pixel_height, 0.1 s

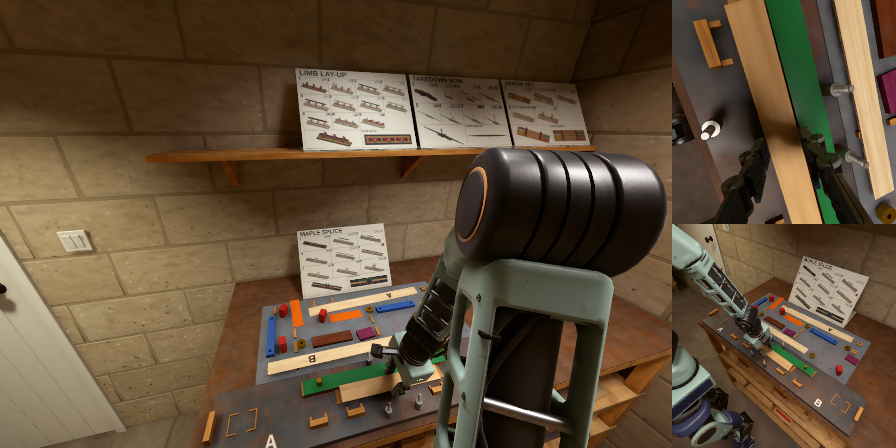R 160 637 402, -9 96 26, -21 -27 94, 37. Base. Camera 691, 0 39 92, 100 0 0

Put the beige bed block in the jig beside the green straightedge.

R394378053500500499490 B500500500
